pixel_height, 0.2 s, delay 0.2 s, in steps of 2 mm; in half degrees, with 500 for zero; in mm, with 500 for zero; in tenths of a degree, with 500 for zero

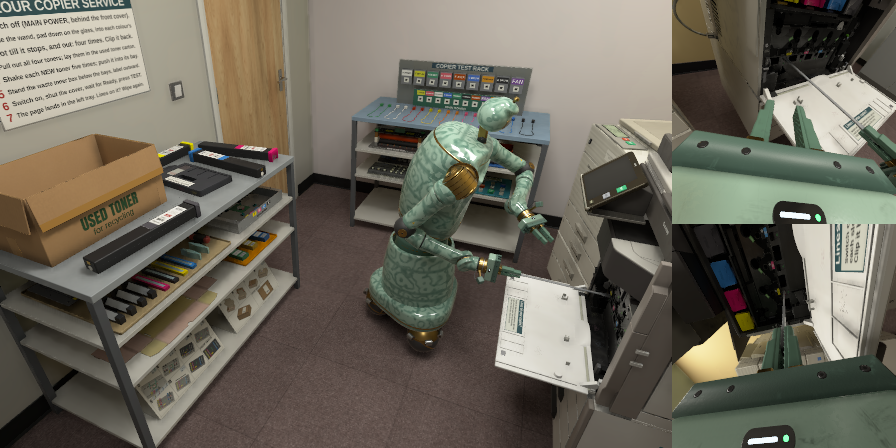R 734 1026 1355, 91 1 -40, -1 100 1, 3. L 897 953 1493, 42 35 -84, -89 0 -45, 28. Base. Camera 1629, 0 50 86, 100 0 0

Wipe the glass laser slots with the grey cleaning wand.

R524275300502501504497 L546239338 B500500500
